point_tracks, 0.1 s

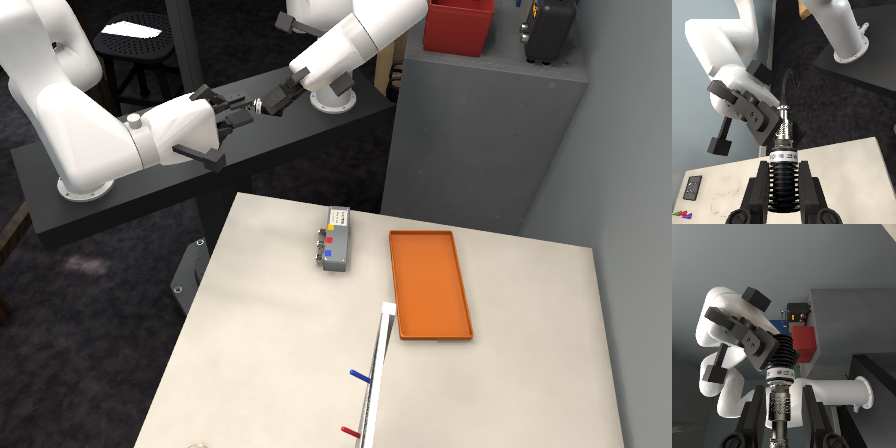R -168 -191 904, 84 -40 38, -5 63 77, 30. L -95 -211 903, -80 56 18, 11 -16 98, 24. Camera 856, 4 -64 -77
0: (167.3, 133.3, 0.859)
1: (233.8, 97.5, 0.884)
2: (236.7, 121.2, 0.923)
10: (335.8, 53.6, 0.882)
11: (281.1, 98.7, 0.925)
12: (275.7, 97.1, 0.882)

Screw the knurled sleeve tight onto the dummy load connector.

0: (163.3, 101.9, 0.826)
1: (235.4, 88.9, 0.888)
2: (233.4, 119.1, 0.905)
10: (335.7, 53.3, 0.882)
11: (279.6, 97.9, 0.913)
12: (277.1, 97.2, 0.893)
